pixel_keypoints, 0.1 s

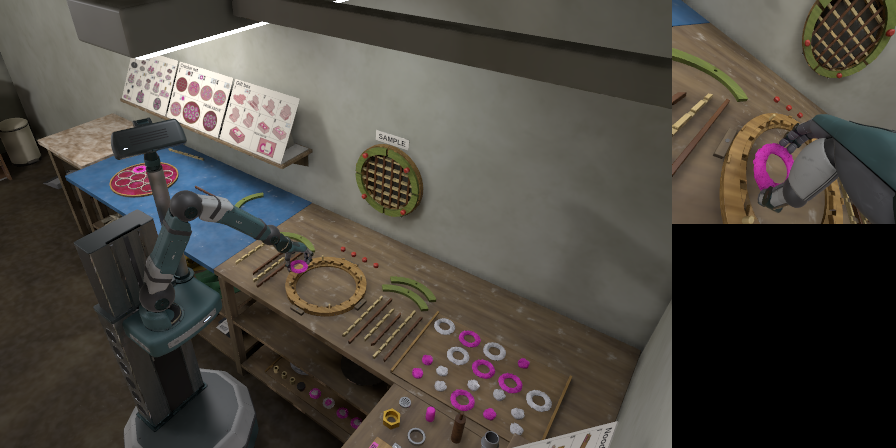R -154 163 1973, 1 81 59, 84 -33 44, 66, tips 15 7 125, 24 88 126, 6 89 126. Base. Camera 1393, -1 -81 -59

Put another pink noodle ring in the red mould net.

R460524500453563502468554498t501509500i499495500m500496500 B449500500
